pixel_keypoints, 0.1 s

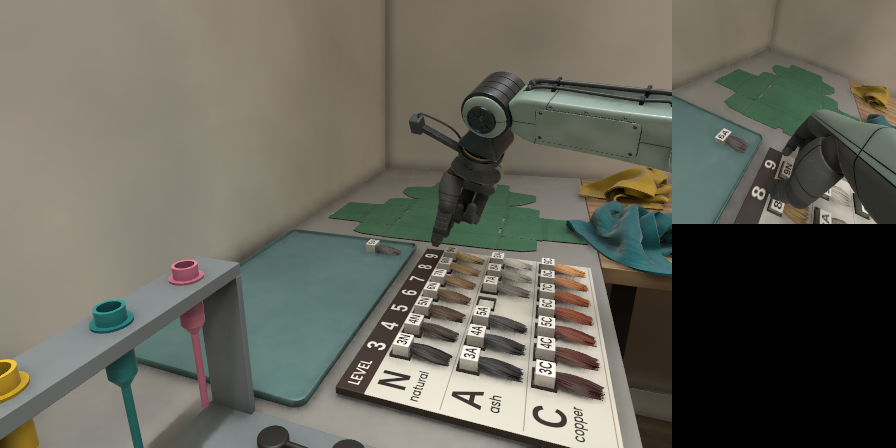R 186 14 819, -27 90 34, 42 -21 88, 26, tips 19 27 148, 18 93 151, 8 53 89, -13 48 80. Base. Camera 1149, -3 -95 -32

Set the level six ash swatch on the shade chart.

R602411528576508535583499527t500500500i501492498m500499499r500500500 B500500500
